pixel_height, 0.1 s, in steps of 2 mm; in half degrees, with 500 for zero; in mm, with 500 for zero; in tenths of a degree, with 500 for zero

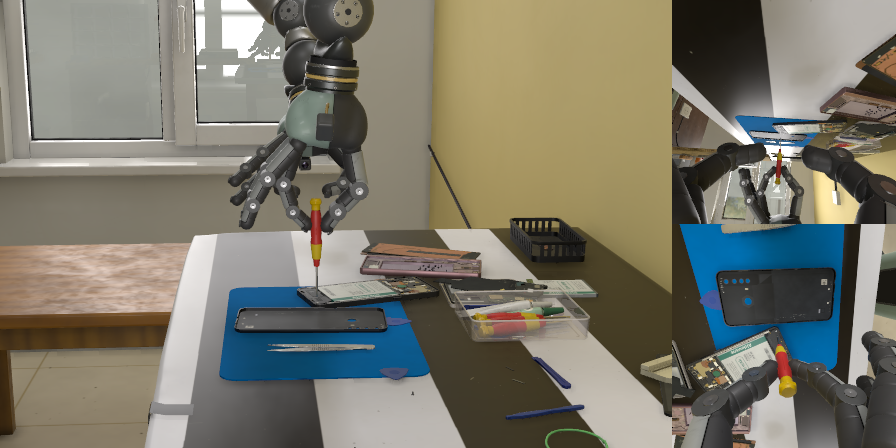R -21 245 1099, -10 99 0, -99 -10 -6, 6, tips 0 -13 144, 23 78 145, 0 11 146, -23 78 145. L -33 263 1324, 4 71 -71, 100 0 5, 29, tips 0 24 129, 23 -102 129, 0 -23 131, -23 -103 129. Base. Camera 1051, 0 22 97, 100 0 0

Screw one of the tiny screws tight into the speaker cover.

R314217403500442500494t500519491i500500500m500472484r500500500 L310195394500500500500t500500500i500501501m500500500r500500500 B500500500
